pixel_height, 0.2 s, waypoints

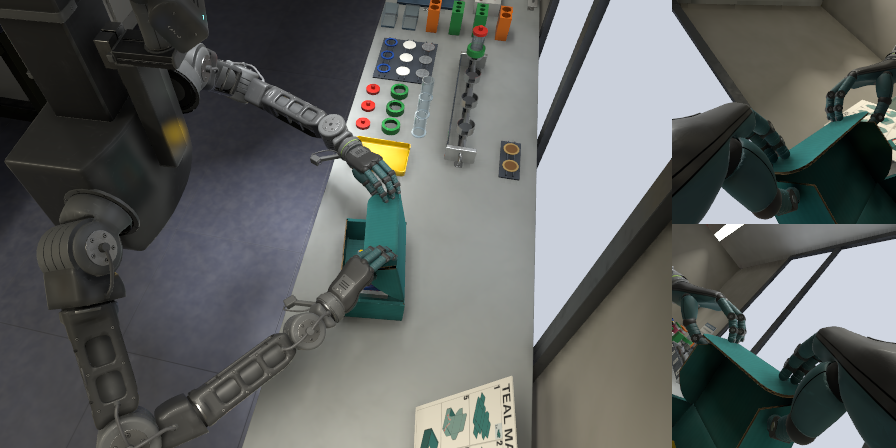R 65 973 582, 61 59 53, 37 -81 46, 45, tips 14 24 124, 21 81 125, 4 86 125, -12 91 122. L 87 969 772, 49 58 -65, -27 81 52, 38, tips 14 -27 123, 21 -78 125, 4 -83 125, -13 -89 121. Base. Camera 1178, -2 81 58, 100 2 0

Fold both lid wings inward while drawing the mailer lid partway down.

R367268194500496490501t502498501i500501500m500496500r500500500 L374199197498504490502t501502501i500499500m500502500r500500500 B500500500
